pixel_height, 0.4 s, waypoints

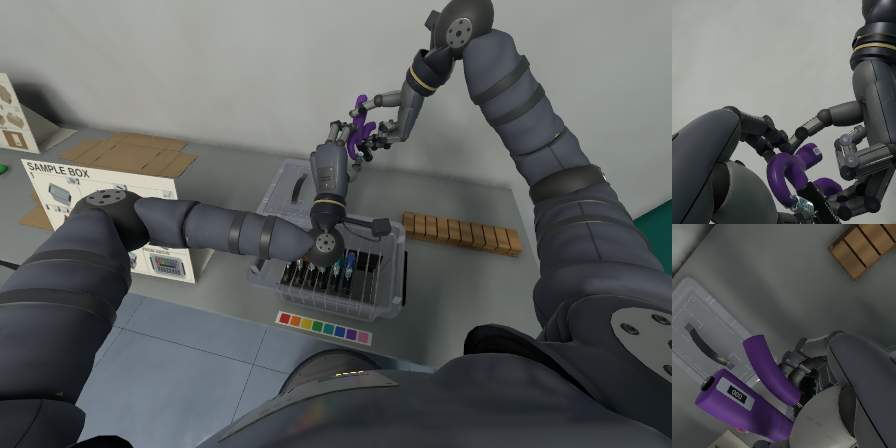R 61 272 460, -87 47 15, 49 87 8, 63, tips 16 8 125, 24 85 126, 7 85 126, -10 42 57, -22 41 52. L 37 280 405, 40 22 89, 31 88 -36, 50, tips 15 -13 124, 25 -79 125, 5 -77 125, -10 -42 57, -22 -41 52. Base. Camera 621, 0 81 59, 100 0 0

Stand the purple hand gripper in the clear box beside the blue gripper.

R363127348500500500502t499499500i500502500m500501500r500499507l501499506 L346143346493501503485t502471494i498516497m501514496r499499499l500500500 B500500500
